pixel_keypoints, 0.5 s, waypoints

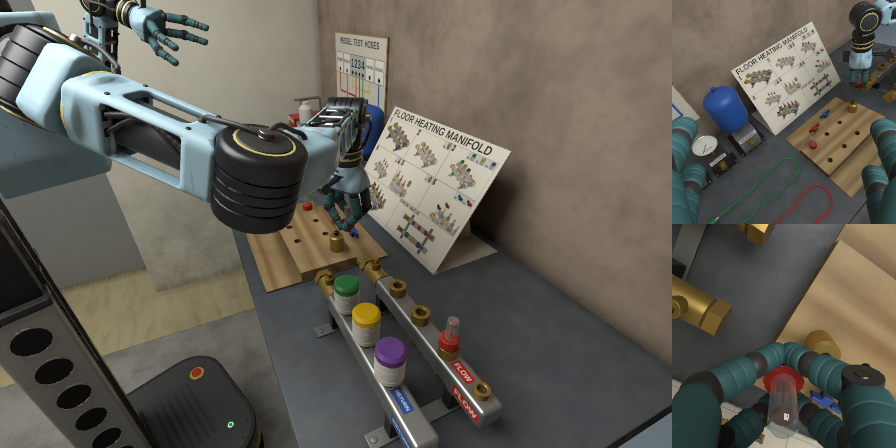R 26 -7 732, 4 84 54, -81 -29 51, 0, tips 19 -5 129, 19 4 131, -19 5 130, -19 -4 131. L -357 -437 829, 90 42 9, -27 71 -65, 112, tips 19 66 131, 19 -66 131, -19 -66 131, -19 66 131. Base. Camera 514, -4 -84 -54

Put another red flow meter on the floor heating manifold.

R564468259567559290552560276t499522487i500466473m500468476r500535473 L306195499337246500367216500
